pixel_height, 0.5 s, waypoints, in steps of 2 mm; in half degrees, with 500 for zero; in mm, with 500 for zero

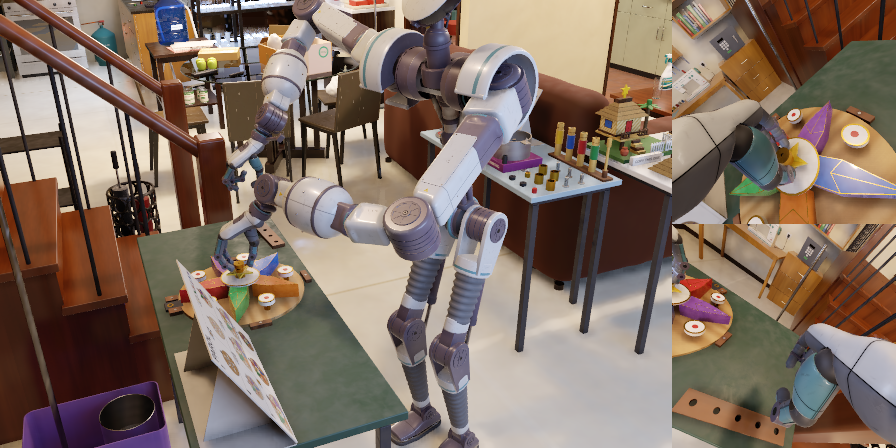R -333 854 2063, 0 100 -1, -93 0 -36, 23, tips 24 28 133, 25 89 135, 8 55 93. L -304 917 1676, 1 100 2, 99 -2 10, 33, tips 21 -32 154, 30 -85 155, 5 -85 155. Camera 1819, -1 43 90, 100 3 0

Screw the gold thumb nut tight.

R244188482500500500499t500500500i500500500m500500499 L238260451497406500499t500500500i500500500m500500500
